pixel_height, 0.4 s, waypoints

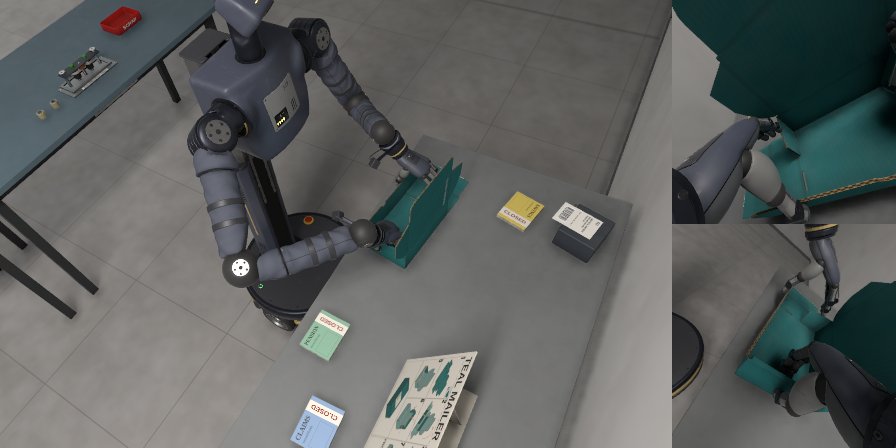R 20 1208 752, -3 100 -3, 64 4 77, 18, tips 15 35 123, 23 67 124, 6 68 124, -10 43 56, -22 42 50. L 143 1186 940, 10 99 -6, -87 12 47, 96, tips 15 17 120, 21 -110 121, 4 -111 122, -12 -111 119, -28 -109 99. Base. Camera 1255, -8 82 57, 100 10 0

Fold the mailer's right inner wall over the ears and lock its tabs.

R383242045484500513502t500499500i500502500m500502500r500500501l500500500 L417188067502500502500t500499500i500510503m500500500r500500500l500500500 B500500500
